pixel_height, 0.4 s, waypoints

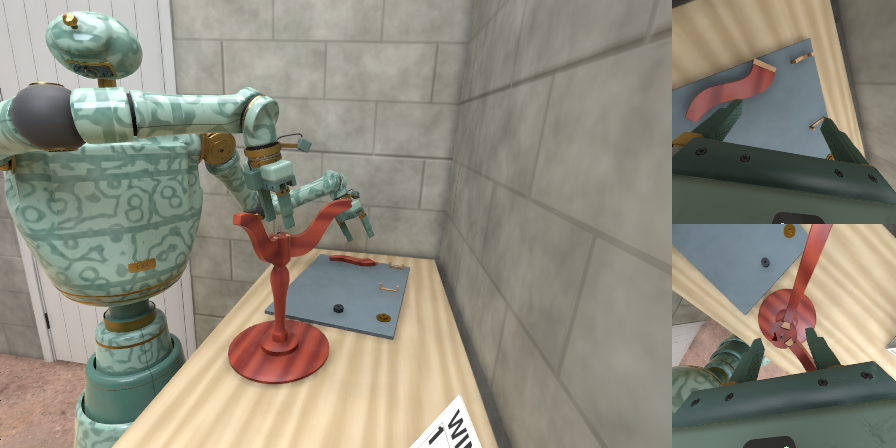R -109 188 686, 19 97 16, 67 -1 -75, 59. L 100 371 1163, 48 87 -12, 54 -40 -74, 110. Base. Camera 505, 1 27 96, 100 -4 0

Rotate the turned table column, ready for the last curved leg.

R279217317 L359240094492449546500 B500500500
